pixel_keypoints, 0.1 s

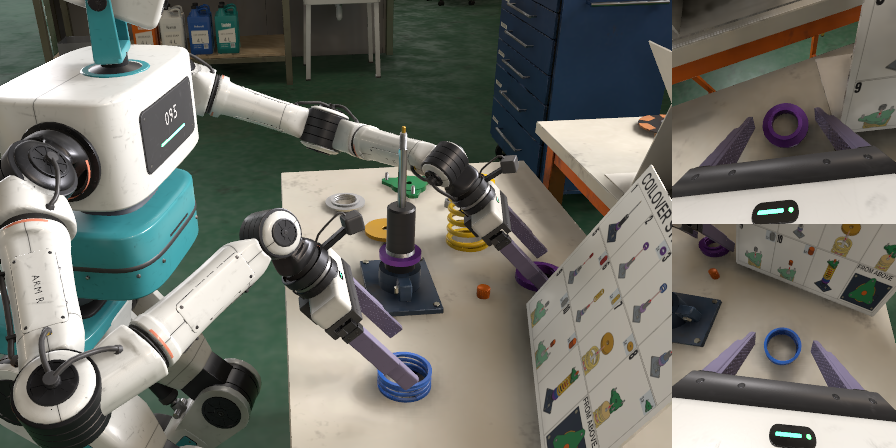R 87 178 976, 65 64 41, 10 46 -88, 104. L 362 76 1234, 69 68 24, -16 46 -87, 112. Base. Camera 670, -2 -89 -46

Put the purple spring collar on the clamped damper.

R505613500 L660497502707597502699539502
